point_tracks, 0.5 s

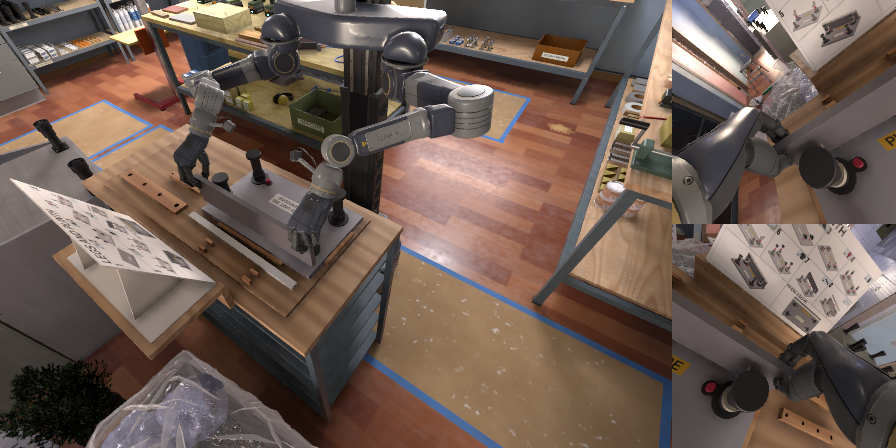R -400 -126 958, 0 70 71, -59 57 -57, 9, tips 15 35 124, 23 59 125, 6 59 125, -10 43 56, -22 41 51. L -75 45 789, 0 70 71, 59 -58 56, 9, tips 15 -35 124, 23 -59 125, 6 -59 125, -10 -42 56, -22 -42 51. Base. Camera 1605, -4 -67 -75
0: (186.6, 145.1, 0.873)
1: (203.9, 178.1, 0.966)
2: (195.6, 183.0, 0.950)
3: (0.015, 0.035, 0.124)
4: (0.023, 0.059, 0.125)
5: (0.006, 0.059, 0.125)
6: (-0.010, 0.043, 0.056)
7: (-0.022, 0.041, 0.051)
10: (300.4, 205.0, 0.704)
11: (308.2, 237.9, 0.798)
12: (300.4, 245.2, 0.781)
13: (0.015, -0.035, 0.124)
14: (0.023, -0.059, 0.125)
15: (0.006, -0.059, 0.125)
16: (-0.010, -0.042, 0.056)
17: (-0.022, -0.042, 0.051)
base: (0.000, 0.000, 0.000)

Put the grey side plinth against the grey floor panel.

0: (187.8, 147.9, 0.879)
1: (203.6, 181.2, 0.970)
2: (198.0, 184.5, 0.959)
3: (0.017, 0.055, 0.116)
4: (0.022, 0.048, 0.121)
5: (0.005, 0.048, 0.120)
7: (-0.021, 0.041, 0.051)
10: (300.8, 207.9, 0.711)
11: (307.4, 241.2, 0.802)
12: (302.1, 246.2, 0.791)
13: (0.017, -0.056, 0.116)
14: (0.022, -0.049, 0.121)
15: (0.005, -0.049, 0.120)
16: (-0.011, -0.042, 0.056)
17: (-0.021, -0.041, 0.052)
